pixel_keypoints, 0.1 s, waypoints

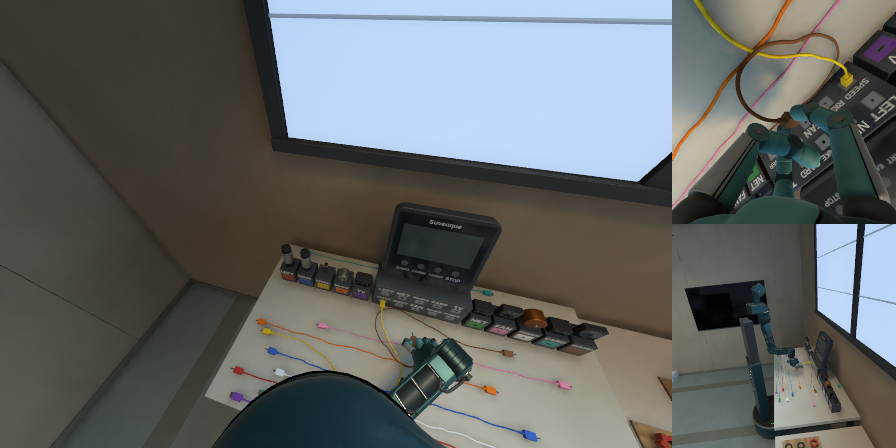R 254 389 717, -1 10 100, -2 -100 10, 25, tips 0 30 107, 15 9 151, -14 8 150. Base. Head -8 45. Camera 848, 0 -70 -71

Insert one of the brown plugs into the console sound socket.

R606687570593671559594657556t500500499i479488487m520488487 B500500500
